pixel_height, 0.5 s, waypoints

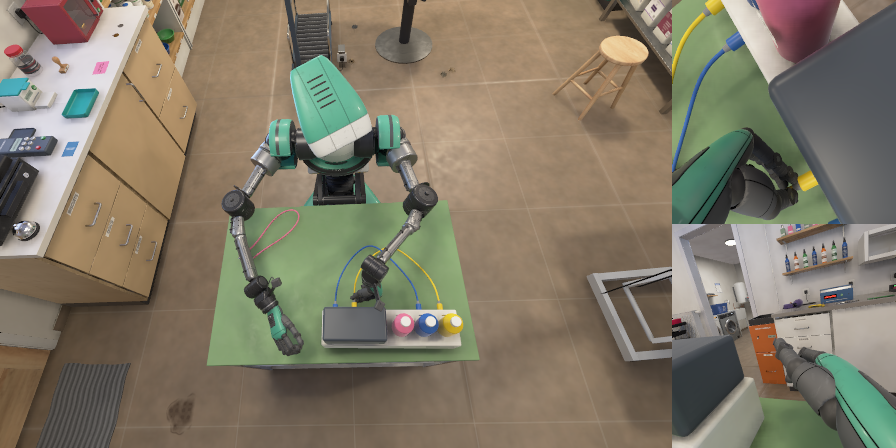R -159 1054 129, 78 59 -22, -6 -28 -96, 0, tips 65 95 80, 23 80 105, 5 84 111, -14 79 106, -31 68 92. L 13 1071 250, -66 74 -13, -74 -67 -4, 2, tips 14 -33 126, 24 -49 125, 6 -51 126, -10 -41 61, -21 -40 55. Base. Camera 1120, -5 89 45, 100 6 0

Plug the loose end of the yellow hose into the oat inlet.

R320342039500500500500t501500500i500500500m500500500r500500500l500500500 L356298048500500500498t502486496i498504498m499505497r500500500l500500501
